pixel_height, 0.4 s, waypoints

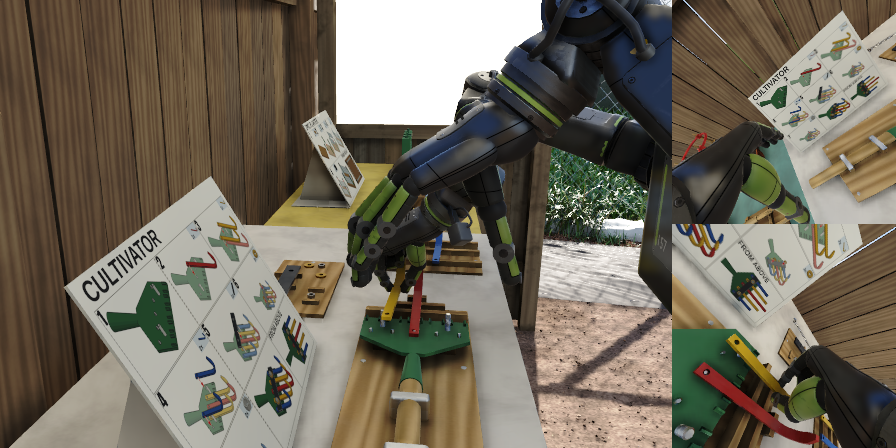R 95 372 925, 3 94 33, -99 -2 16, 2, tips 18 35 124, 18 58 125, 7 45 63, -10 43 56, -22 42 51. L 81 179 479, 0 100 0, 99 0 -16, 96, tips 15 12 123, 21 -106 124, 4 -106 125, -13 -107 122, -28 -104 102. Base. Camera 451, 0 28 96, 100 1 0

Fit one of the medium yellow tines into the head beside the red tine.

R395290066511493501499t503524491i503476489m500500500r500500500l501499501 L436267272500500500500
